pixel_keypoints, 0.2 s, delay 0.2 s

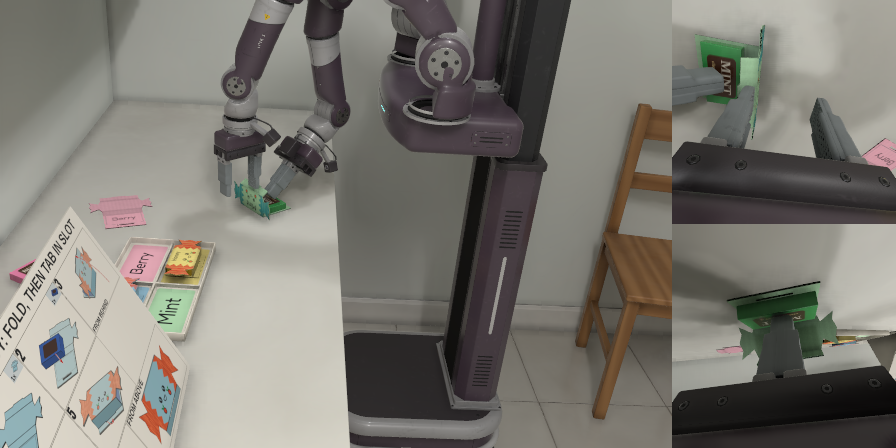R -139 -72 1593, -59 80 -13, 66 38 -65, 0. L -200 -80 1527, -6 88 47, -75 26 -60, 59. Base. Camera 712, 7 -89 -46

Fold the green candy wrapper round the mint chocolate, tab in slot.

R468388502433451503438456503 L399370498382458498414445498 B500500500
